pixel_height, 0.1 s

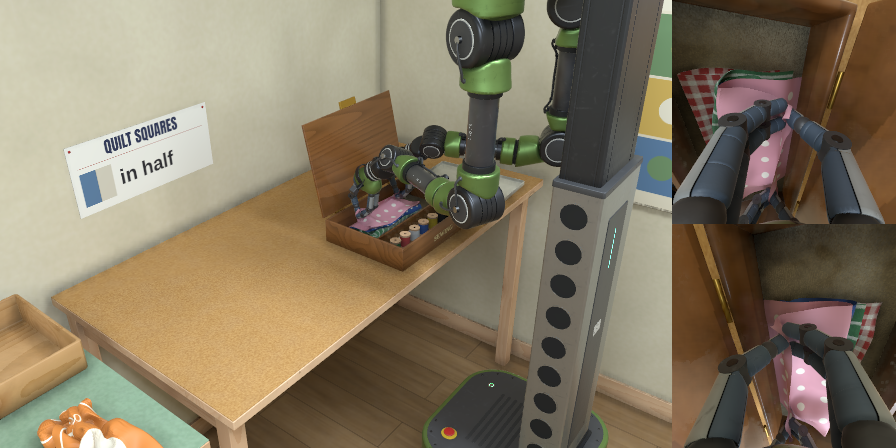R 163 898 1864, -20 96 17, 74 26 -62, 0, tips 0 -1 143, 12 7 146, -12 10 144. L 41 892 1725, -20 96 17, -73 -27 62, 0, tips 0 6 146, 12 -5 147, -12 -4 147. Base. Camera 965, -2 48 88, 100 4 0

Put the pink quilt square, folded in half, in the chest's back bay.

R396193060500500501500t500511495i500488495m500494498 L359212067501500500501t500483491i500513494m500513494 B500500500
